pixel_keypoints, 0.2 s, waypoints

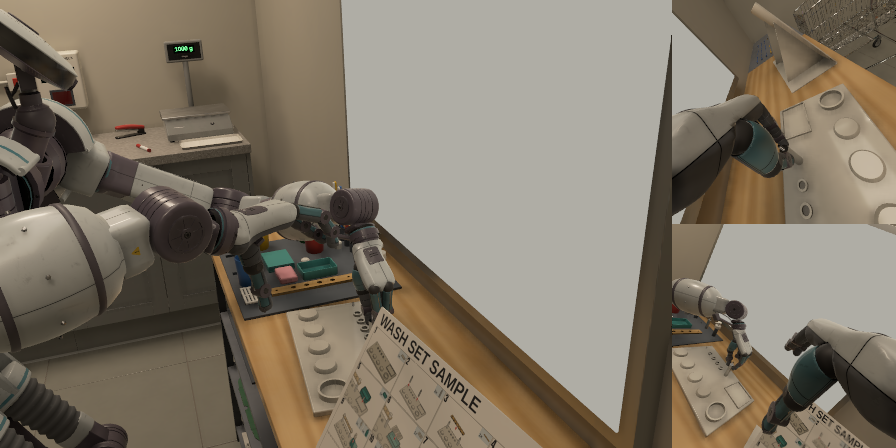R -65 69 978, 39 69 61, 63 -68 38, 119, tips 21 -14 152, 30 130 154, 6 130 155. L 82 207 1336, 6 94 34, -41 -29 87, 2, tips 24 -43 153, 24 -74 154, 9 -56 79. Base. Camera 762, -5 -93 -36

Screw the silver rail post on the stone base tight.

R423484500429612500486518500t500500500i500500500m500500500 L535566499535640497538645501t502466485i505532485m500501501
